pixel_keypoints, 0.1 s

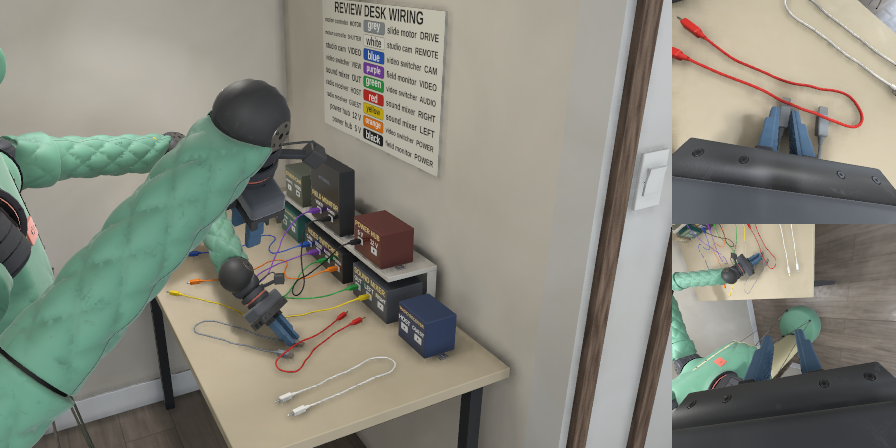R -124 5 881, -14 59 79, 52 73 -45, 30. L -111 284 1583, 66 76 1, -41 36 -84, 14. Base. Camera 890, -1 -92 -39

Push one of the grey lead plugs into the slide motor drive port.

R413419500 L421611498451669501455661497 B500500500
